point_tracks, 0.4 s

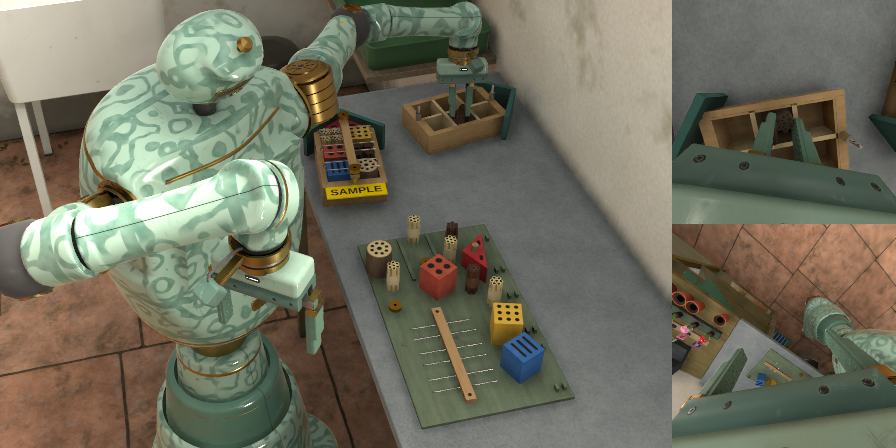R -82 125 1069, 1 74 67, -91 -27 31, 110. L 290 -266 2056, 2 89 46, -100 3 -1, 24. Base. Camera 1262, -2 -74 -67
0: (260.7, 255.2, 0.988)
1: (316.2, 342.2, 1.049)
2: (221.3, 309.9, 1.089)
10: (461.4, 59.6, 2.001)
11: (449.5, 109.7, 2.056)
12: (468.3, 109.3, 2.057)
base: (0.000, 0.000, 0.000)

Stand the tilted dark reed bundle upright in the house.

0: (260.9, 255.1, 0.988)
1: (316.3, 342.1, 1.049)
2: (221.4, 309.8, 1.089)
10: (461.4, 63.0, 2.004)
11: (450.4, 112.9, 2.059)
12: (467.5, 112.5, 2.060)
